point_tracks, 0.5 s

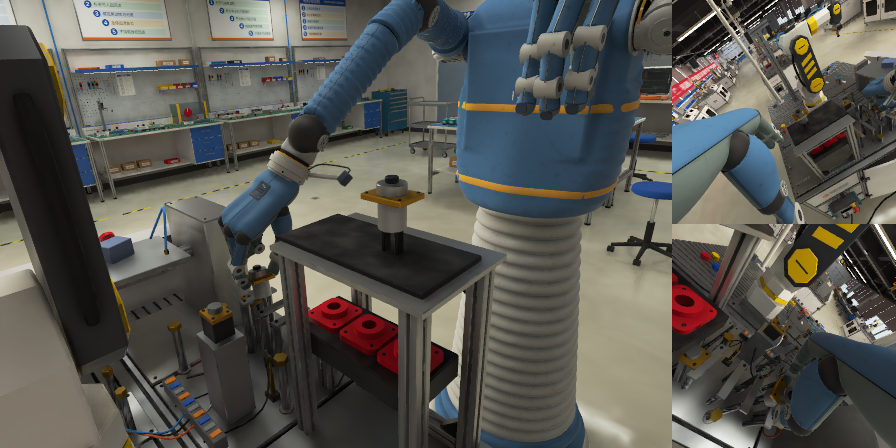R -165 106 893, -7 85 53, -74 31 -60, 25, tips 26 41 197, 27 111 199, 11 72 101, -18 68 90. L 316 -184 574, 6 93 36, 72 -29 63, 154, tips 27 17 196, 37 -167 198, 7 -168 200, -22 -169 194. Camera 1498, -6 -93 -35
0: (257.3, 225.5, 0.829)
1: (267.5, 268.2, 0.906)
2: (250.0, 276.1, 0.879)
3: (0.026, 0.041, 0.197)
4: (0.027, 0.111, 0.199)
5: (0.011, 0.072, 0.101)
6: (-0.018, 0.068, 0.090)
10: (573.9, -6.1, 0.532)
11: (582.7, 86.4, 0.629)
12: (535.1, 97.0, 0.520)
13: (0.027, 0.017, 0.196)
14: (0.037, -0.167, 0.198)
15: (0.007, -0.168, 0.200)
16: (-0.022, -0.169, 0.194)

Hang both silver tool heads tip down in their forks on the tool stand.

0: (271.0, 228.7, 0.815)
1: (268.0, 268.7, 0.896)
2: (257.0, 273.8, 0.876)
3: (0.029, 0.061, 0.192)
4: (0.030, 0.090, 0.194)
10: (573.9, -6.1, 0.532)
11: (582.5, 86.5, 0.629)
12: (535.0, 96.7, 0.520)
